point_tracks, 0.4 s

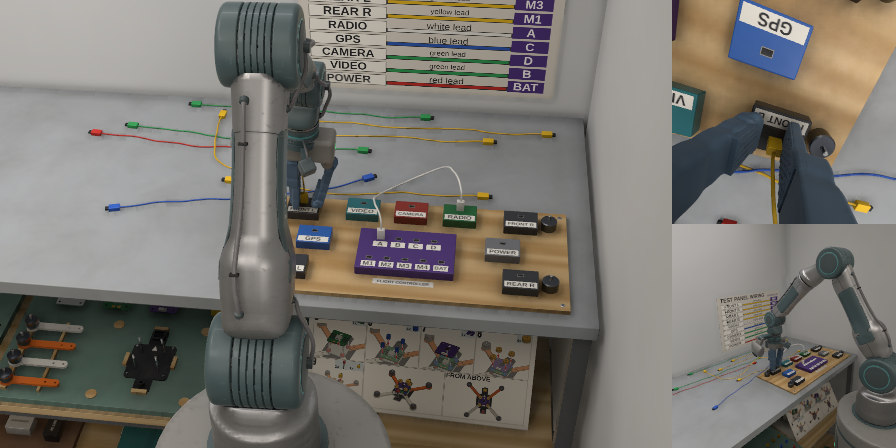R -64 -44 1812, -2 73 68, -99 -8 6, 21. Base. Camera 1964, -3 -76 -65
0: (299.0, 144.5, 1.731)
1: (310.6, 198.9, 1.811)
2: (287.4, 197.0, 1.813)
base: (0.000, 0.000, 0.000)

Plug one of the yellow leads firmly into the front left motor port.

0: (298.5, 143.1, 1.729)
1: (311.5, 197.8, 1.809)
2: (285.3, 195.6, 1.812)
